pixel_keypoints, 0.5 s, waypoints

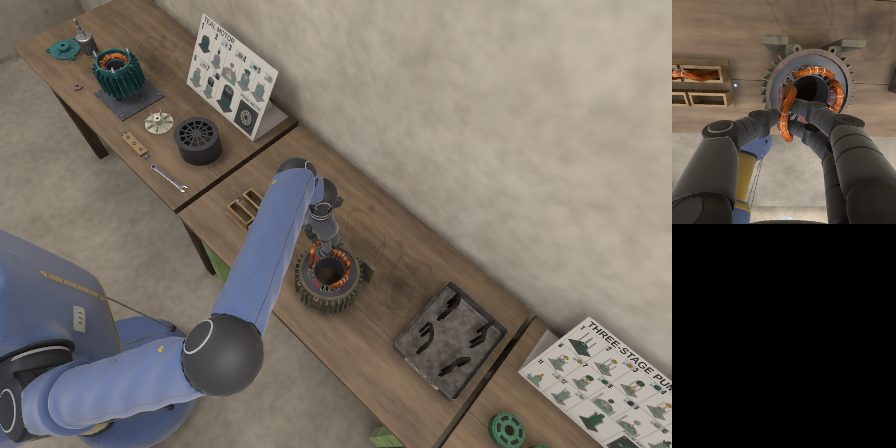R -51 54 1237, -7 47 88, 70 65 -30, 9, tips 0 -16 176, 15 16 178, -15 15 178. Base. Camera 1360, 8 -47 -88

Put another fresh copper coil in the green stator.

R483506529479530525484537528t500519492i500484493m500485494 B500500500
